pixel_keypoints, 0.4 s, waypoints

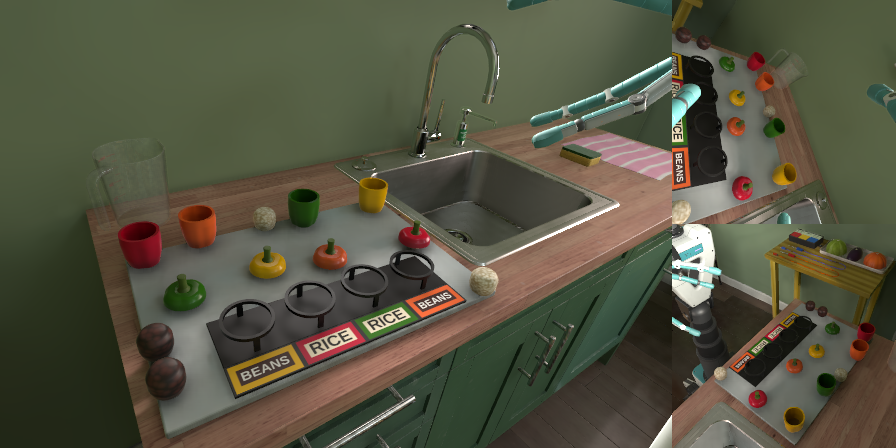R 233 -160 474, -87 16 47, 20 -75 63, 175, tips 0 -96 200, 83 48 200, -83 48 200. Camera 444, 6 -85 -53

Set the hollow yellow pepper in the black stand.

R815234514701360506684238516
